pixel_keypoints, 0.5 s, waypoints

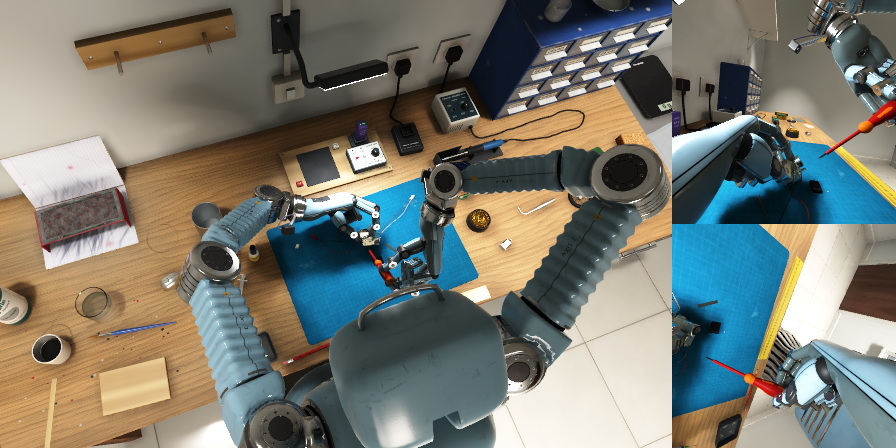R 112 104 1059, -92 35 20, 40 82 42, 15, tips 16 72 126, 25 103 127, 7 103 127, -10 65 57, -22 62 51. L 66 21 1219, 46 79 42, -85 52 -6, 16, tips 14 -73 127, 27 -104 127, 8 -107 127, -9 -64 58, -22 -62 51. Camera 1187, 8 -36 -93

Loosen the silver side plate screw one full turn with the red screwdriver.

R605516489557563506563572500t502513495i498490497m500492497r500500500l501500500 L504452502523516502530510502t503484494i498510498m499511498r500500500l501500500
